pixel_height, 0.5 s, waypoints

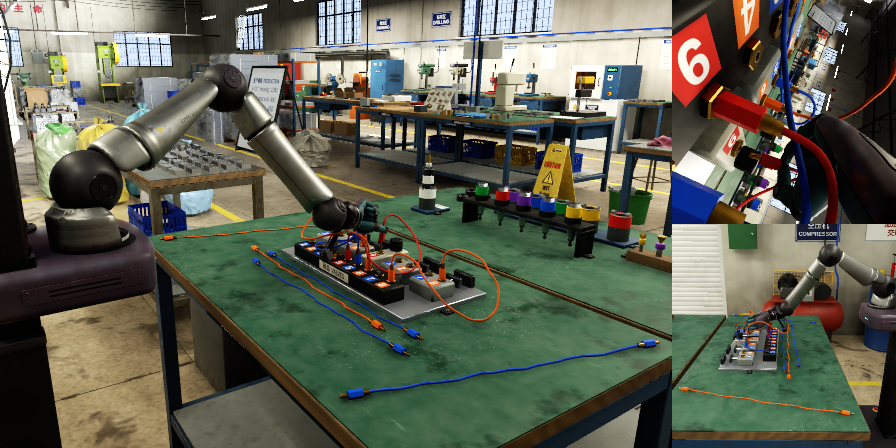R 128 400 1360, 89 34 30, -32 0 95, 0, tips 16 37 107, 19 53 108, 7 45 62, -10 44 56, -22 42 51. Base. Camera 510, 0 27 96, 100 0 0

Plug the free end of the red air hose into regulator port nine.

R385229108500499500500t503513493i503488492m500500500r500500500l500500500 B500500500
